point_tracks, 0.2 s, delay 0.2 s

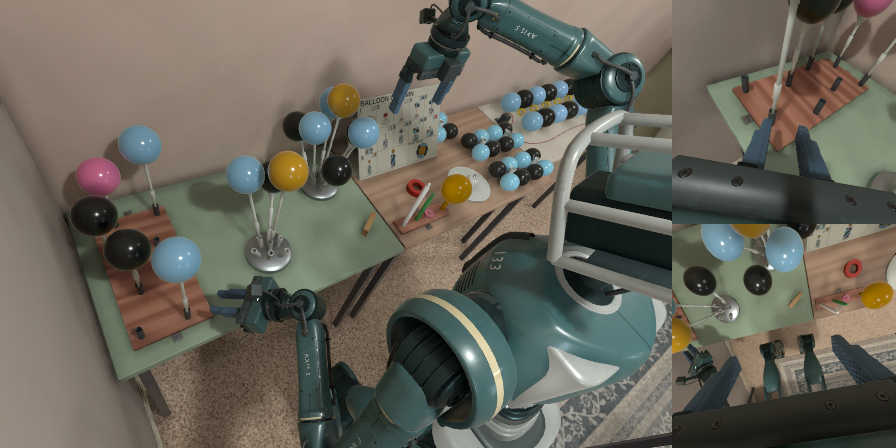R 167 -251 798, -23 58 78, 83 -30 47, 110. L -252 170 845, -94 3 34, 21 -74 64, 30. Base. Camera 908, 23 -58 -78
0: (442.9, 46.2, 0.704)
1: (392.4, 105.7, 0.768)
2: (438.9, 96.3, 0.829)
10: (268.0, 303.6, 0.805)
11: (223.7, 291.7, 0.861)
12: (214.7, 311.5, 0.830)
base: (0.000, 0.000, 0.000)

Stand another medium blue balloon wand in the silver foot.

0: (442.8, 46.1, 0.704)
1: (392.3, 105.7, 0.768)
2: (438.9, 96.2, 0.829)
10: (239.4, 304.4, 0.799)
11: (196.4, 292.8, 0.855)
12: (186.5, 312.9, 0.824)
